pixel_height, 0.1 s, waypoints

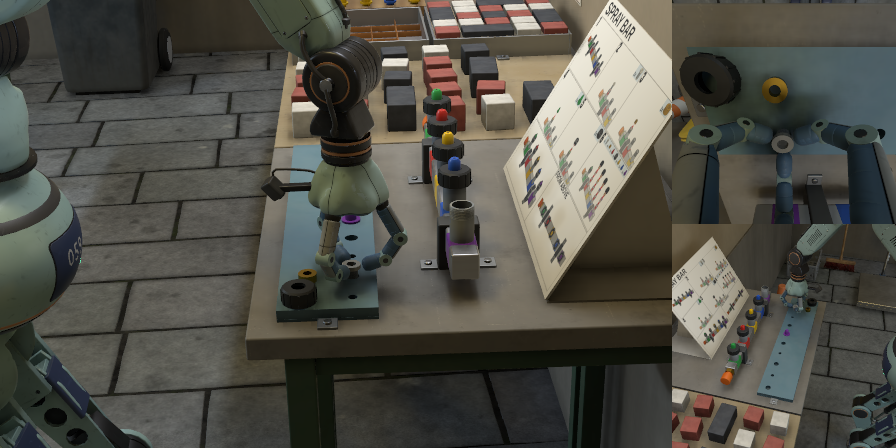R -6 624 1230, 1 100 0, 50 0 86, 25, tips 0 -22 132, 17 10 131, -17 10 131. Base. Camera 647, -2 41 91, 100 4 0

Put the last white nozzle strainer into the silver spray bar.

R351270022500500500506t500499501i503502502m497502502 B500500500
